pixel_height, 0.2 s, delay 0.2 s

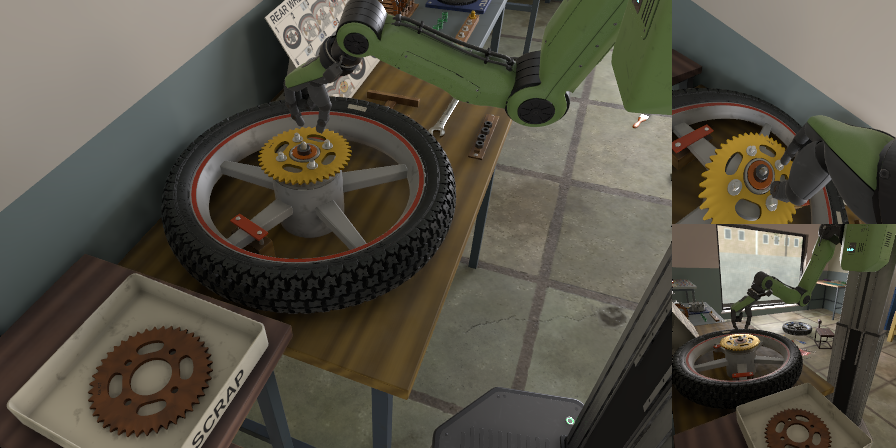R -79 557 834, 0 100 1, -84 -1 54, 15, tips 15 26 124, 15 68 126, 6 43 74, -10 40 66. Base. Camera 777, -4 70 71, 100 6 0

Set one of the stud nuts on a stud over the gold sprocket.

R349113212498526505501t500500500i500500500m500500500r500500500 B500500500
